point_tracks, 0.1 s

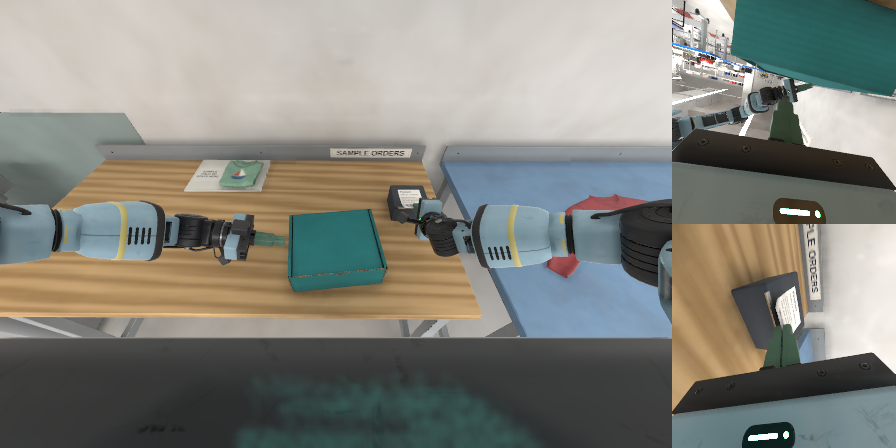R 256 -52 734, 1 -40 92, -1 -92 -40, 0. L -144 44 596, 96 14 24, -5 -75 66, 0. Base. Head 0 50. Camera 626, 0 -64 -77
0: (429.7, 221.4, 0.624)
1: (415.3, 209.7, 0.738)
2: (416.1, 203.6, 0.730)
10: (229.3, 234.0, 0.567)
11: (279.5, 237.0, 0.602)
12: (278.7, 243.2, 0.589)
base: (0.000, 0.000, 0.000)
head: (0.000, 0.871)

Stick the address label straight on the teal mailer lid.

0: (430.9, 216.2, 0.616)
1: (416.0, 207.2, 0.732)
2: (416.8, 200.7, 0.725)
10: (229.1, 234.0, 0.567)
11: (279.4, 237.0, 0.602)
12: (278.6, 243.3, 0.589)
